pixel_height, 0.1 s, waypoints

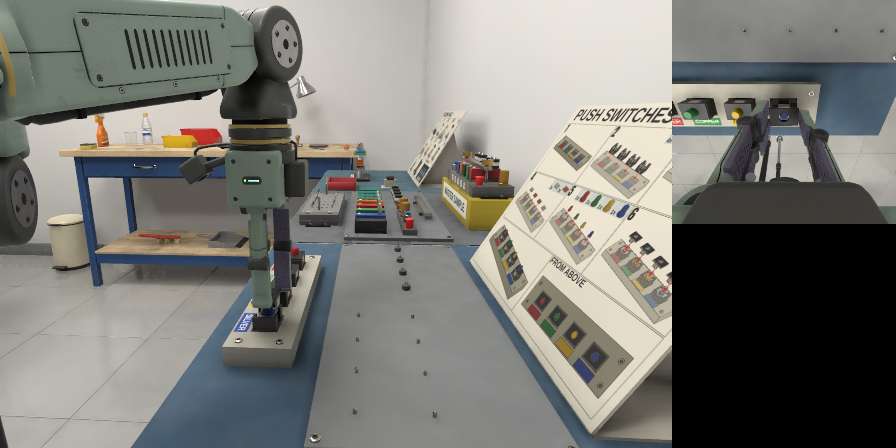R -78 182 448, 0 100 0, -7 0 -100, 37. Base. Camera 246, 0 25 97, 100 0 0

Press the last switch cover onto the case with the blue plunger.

R266290054500500500487 B500500500
